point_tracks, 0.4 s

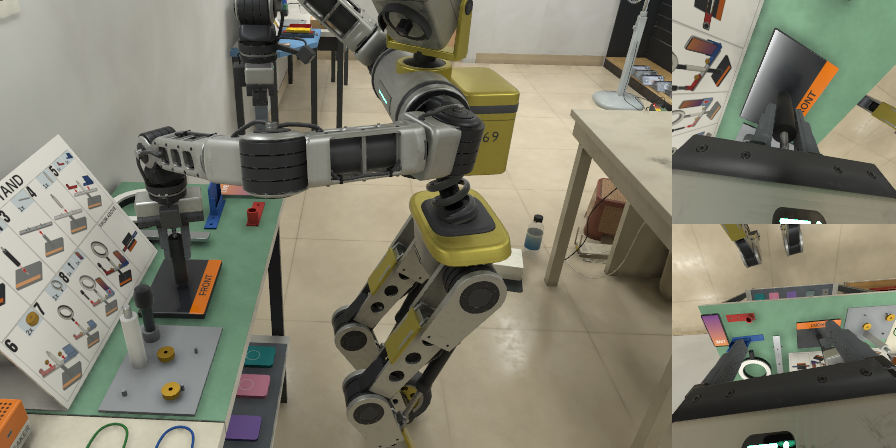R -135 -183 1030, -1 86 52, 12 52 -85, 110. L -293 52 1030, -1 86 52, 97 -11 22, 24. Base. Camera 1472, 1 -86 -52
0: (258.0, 58.7, 0.968)
1: (261.7, 111.9, 1.086)
2: (262.0, 137.7, 0.975)
10: (167.3, 193.8, 0.968)
11: (188.7, 249.6, 1.034)
12: (164.2, 252.6, 1.025)
base: (0.000, 0.000, 0.000)

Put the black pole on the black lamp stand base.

0: (258.1, 58.7, 0.968)
1: (261.7, 111.9, 1.086)
2: (262.0, 137.7, 0.975)
10: (167.9, 198.0, 0.972)
11: (186.4, 253.8, 1.037)
12: (167.6, 256.1, 1.030)
